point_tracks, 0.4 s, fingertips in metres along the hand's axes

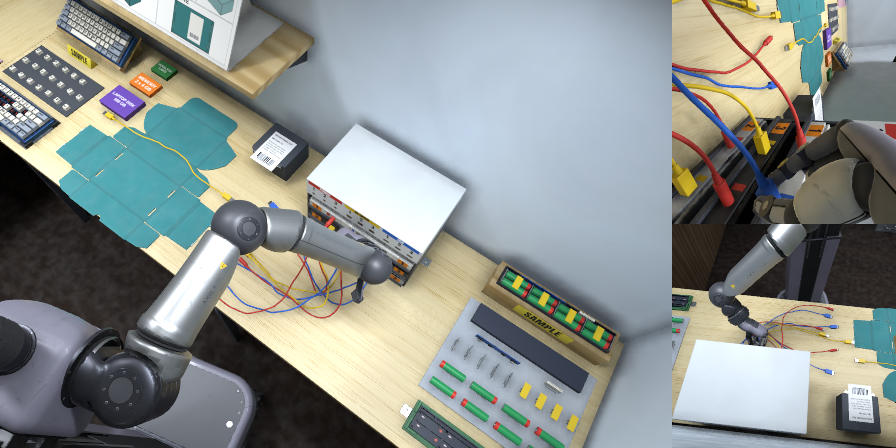R 37 47 1098, 26 2 97, -81 -54 23, 4, tips 12 27 104, 13 51 106, 5 38 53, -8 36 47. Base. Camera 1130, 5 -45 -89
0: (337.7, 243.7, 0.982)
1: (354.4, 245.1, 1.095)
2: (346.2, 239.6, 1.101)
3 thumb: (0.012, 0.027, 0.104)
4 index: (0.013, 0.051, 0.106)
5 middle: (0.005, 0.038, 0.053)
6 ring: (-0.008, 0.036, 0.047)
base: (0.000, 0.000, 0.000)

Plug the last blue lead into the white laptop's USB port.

0: (338.1, 242.6, 0.982)
1: (354.1, 243.6, 1.096)
2: (347.3, 239.0, 1.101)
3 thumb: (0.014, 0.038, 0.101)
4 index: (0.015, 0.039, 0.102)
